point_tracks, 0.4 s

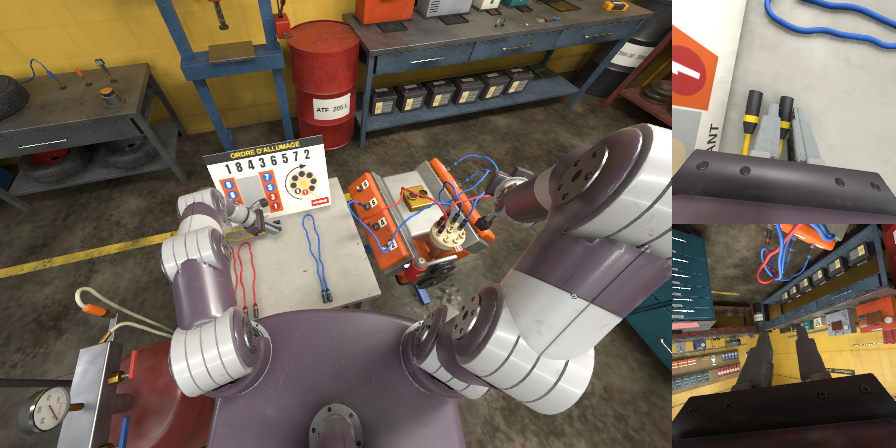R 427 -108 630, 45 -33 83, -85 -44 29, 30. L -250 21 1016, 53 33 78, 26 81 -52, 15. Base. Head 0 57. Camera 1744, 0 -54 -84
0: (512.0, 190.9, 0.531)
1: (516.6, 183.8, 0.623)
2: (495.8, 175.9, 0.637)
10: (249.2, 218.0, 0.922)
11: (273.5, 231.8, 1.007)
12: (272.4, 224.7, 1.025)
base: (0.000, 0.000, 0.000)
head: (0.001, 0.999)

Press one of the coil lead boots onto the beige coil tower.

0: (512.1, 190.9, 0.531)
1: (516.6, 183.8, 0.623)
2: (495.9, 175.9, 0.638)
10: (249.4, 218.1, 0.923)
11: (273.4, 230.2, 1.012)
12: (272.8, 226.1, 1.022)
